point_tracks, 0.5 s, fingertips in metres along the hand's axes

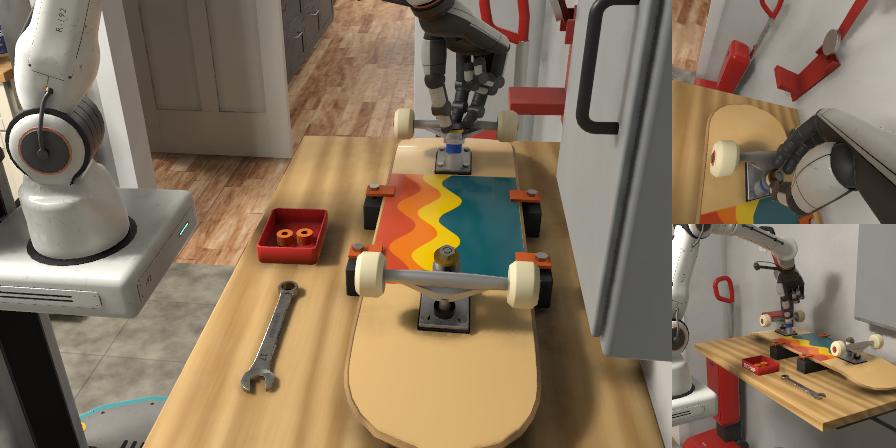R 191 -171 1148, 5 93 35, 72 -28 63, 19, tips 21 46 176, 33 86 178, 9 87 178, -14 58 86, -32 58 77. Base. Camera 573, -4 -87 -50
0: (454.6, 40.2, 1.106)
1: (446.3, 118.7, 1.136)
2: (461.2, 114.4, 1.160)
3 thumb: (0.021, 0.046, 0.176)
4 index: (0.033, 0.086, 0.178)
5 middle: (0.009, 0.087, 0.178)
6 ring: (-0.014, 0.058, 0.086)
7 little: (-0.032, 0.058, 0.077)
base: (0.000, 0.000, 0.000)

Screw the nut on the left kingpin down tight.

0: (454.7, 40.2, 1.106)
1: (449.5, 117.8, 1.141)
2: (457.8, 115.7, 1.153)
3 thumb: (0.022, 0.055, 0.175)
4 index: (0.034, 0.080, 0.177)
5 middle: (0.009, 0.080, 0.176)
6 ring: (-0.014, 0.057, 0.094)
7 little: (-0.030, 0.056, 0.084)
